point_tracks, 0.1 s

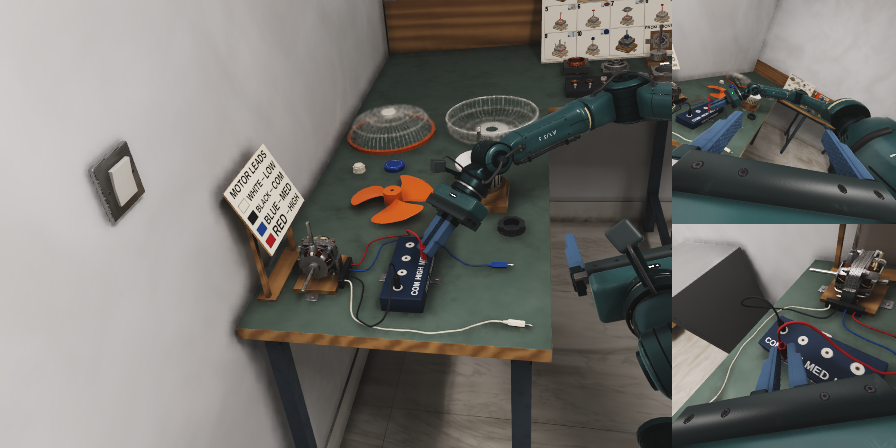R 172 44 1179, -58 82 1, -49 -36 80, 11. L 327 10 701, 16 -48 86, 92 -25 -32, 110. Base. Camera 781, -16 -83 -53
0: (463.2, 194.6, 1.177)
1: (431.2, 249.8, 1.166)
2: (421.4, 243.5, 1.191)
10: (656.8, 294.5, 0.598)
11: (690.5, 217.5, 0.681)
12: (567.2, 246.0, 0.722)
base: (0.000, 0.000, 0.000)

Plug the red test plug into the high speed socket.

0: (460.0, 200.8, 1.182)
1: (424.3, 252.8, 1.168)
2: (417.6, 248.4, 1.183)
10: (656.9, 294.5, 0.598)
11: (690.6, 217.5, 0.681)
12: (567.2, 246.0, 0.722)
